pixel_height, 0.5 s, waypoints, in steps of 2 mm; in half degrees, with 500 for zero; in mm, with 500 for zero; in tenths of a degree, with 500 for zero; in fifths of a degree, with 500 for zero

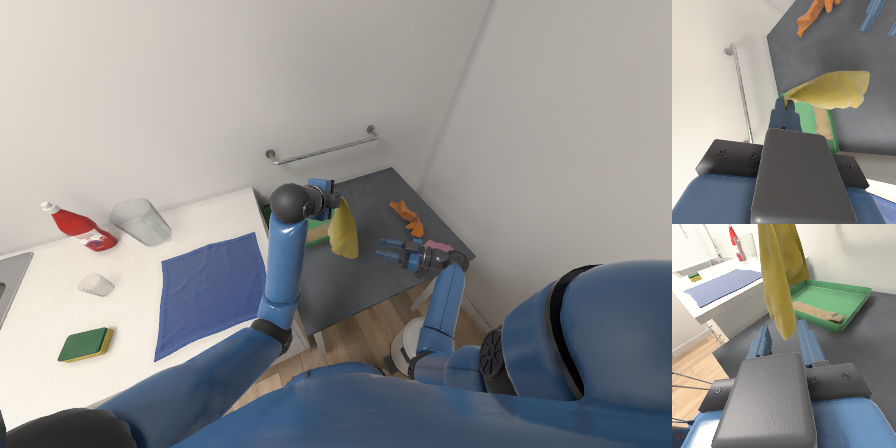R 154 645 400, -92 18 34, 34 0 94, 40. L -4 444 441, 36 62 70, -9 76 -64, 2. Base. Head -10 52. Camera 1611, 0 79 61, 100 0 0

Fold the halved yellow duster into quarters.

R376241483500489500500 L333197583500522499503 B500500500
